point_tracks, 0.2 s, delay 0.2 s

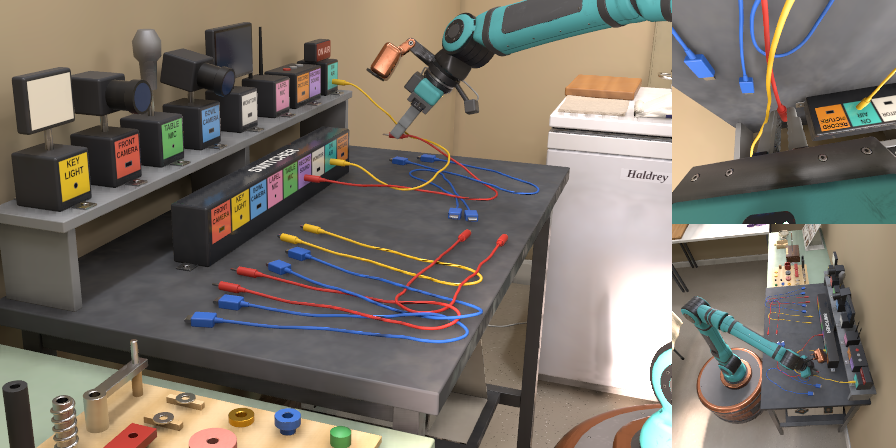R 124 -185 1741, -57 71 41, -27 31 -91, 11. Camera 463, 1 -95 -32
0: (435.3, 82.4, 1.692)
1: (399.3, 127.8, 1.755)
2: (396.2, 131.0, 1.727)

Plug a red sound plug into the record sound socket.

0: (405.1, 40.8, 1.689)
1: (370.6, 87.6, 1.752)
2: (367.5, 89.3, 1.734)
